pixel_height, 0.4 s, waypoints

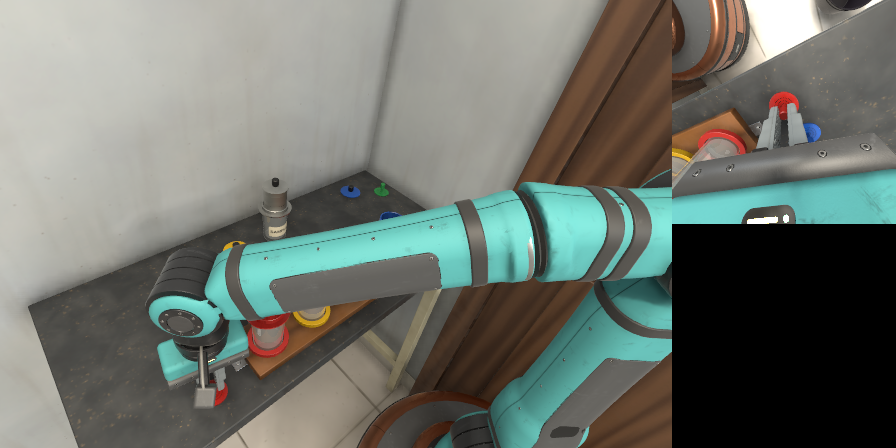R -128 583 287, 0 100 0, -86 0 -51, 11. Camera 613, 7 63 77, 99 -12 0

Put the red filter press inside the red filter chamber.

R215318176500500500489
